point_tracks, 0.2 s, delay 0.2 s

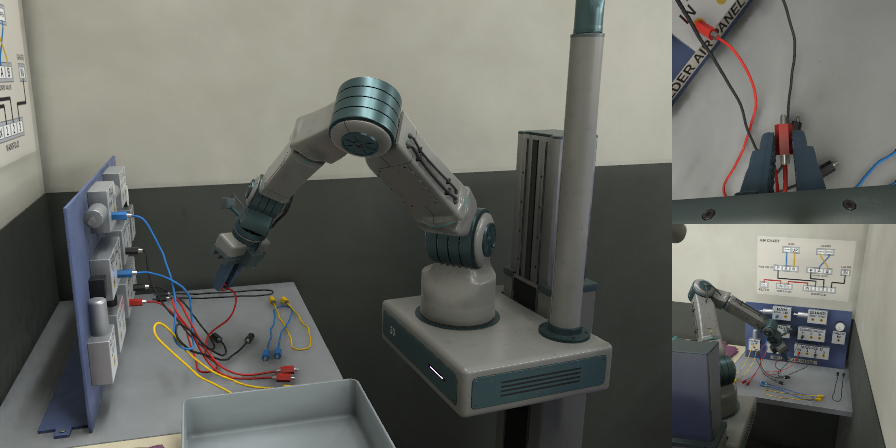R -236 123 1305, -46 79 40, 58 -7 81, 14. Base. Camera 555, -1 -97 -23
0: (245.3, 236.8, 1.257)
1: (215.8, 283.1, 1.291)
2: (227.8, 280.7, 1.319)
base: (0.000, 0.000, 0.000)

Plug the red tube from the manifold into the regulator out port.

0: (244.1, 245.5, 1.252)
1: (214.7, 298.5, 1.246)
2: (216.5, 296.8, 1.267)
